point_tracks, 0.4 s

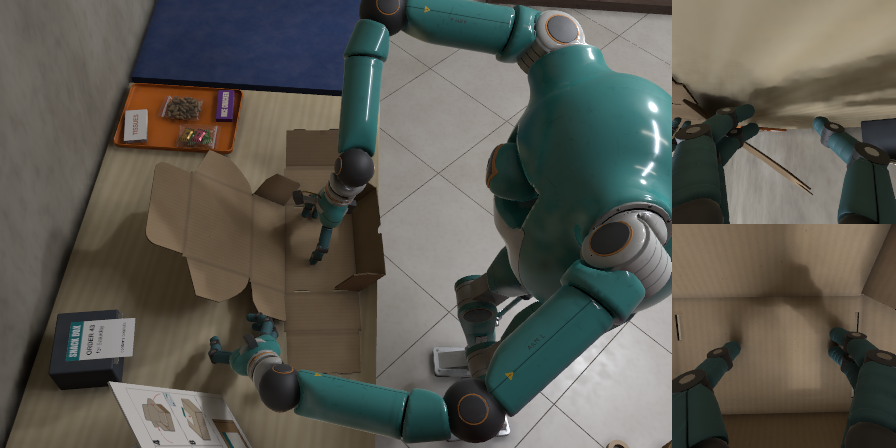R -49 24 1399, -36 54 76, -8 -83 56, 99, tips 0 -58 145, 12 58 147, -12 59 146. L -189 206 1251, -44 -23 87, -86 39 -33, 62, tips 0 41 146, 12 -40 146, -12 -36 146. Base. Camera 1171, 4 -58 -81
0: (331.8, 202.1, 1.308)
1: (313.5, 258.4, 1.366)
2: (310.1, 211.3, 1.433)
3: (0.000, -0.058, 0.145)
4: (0.012, 0.058, 0.147)
5: (-0.012, 0.059, 0.146)
10: (256.4, 357.5, 1.147)
11: (215.3, 341.2, 1.238)
12: (254.9, 321.9, 1.265)
13: (0.000, 0.041, 0.146)
14: (0.012, -0.040, 0.146)
15: (-0.012, -0.036, 0.146)
base: (0.000, 0.000, 0.000)

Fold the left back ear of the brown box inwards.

0: (332.0, 205.4, 1.314)
1: (314.1, 260.7, 1.375)
2: (310.7, 213.2, 1.439)
3: (0.000, -0.060, 0.145)
4: (0.012, 0.057, 0.147)
5: (-0.012, 0.055, 0.147)
10: (290.2, 338.2, 1.141)
11: (245.6, 323.8, 1.232)
12: (286.2, 303.9, 1.260)
13: (0.000, 0.042, 0.146)
15: (-0.012, -0.043, 0.146)
